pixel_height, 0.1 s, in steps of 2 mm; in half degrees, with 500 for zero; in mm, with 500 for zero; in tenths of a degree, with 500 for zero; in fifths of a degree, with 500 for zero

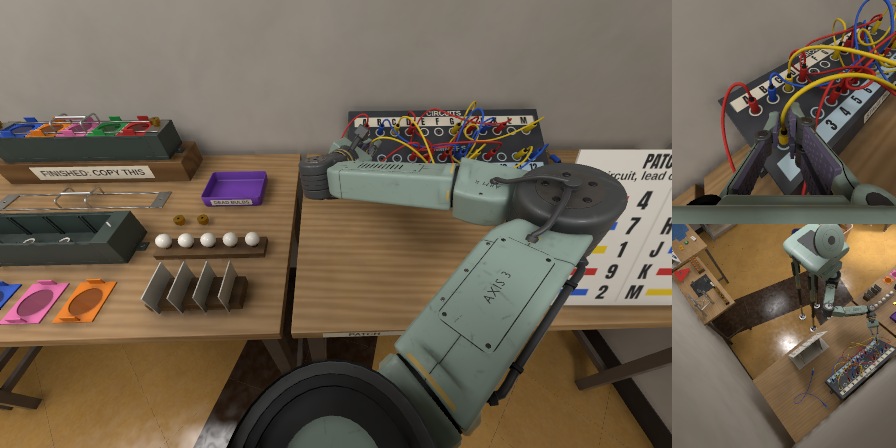R 90 355 611, 51 21 83, 77 33 -55, 10. Base. Head -2 47. Camera 1312, 0 73 68, 100 0 0

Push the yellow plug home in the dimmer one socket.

R369149470499500500501 B500500500
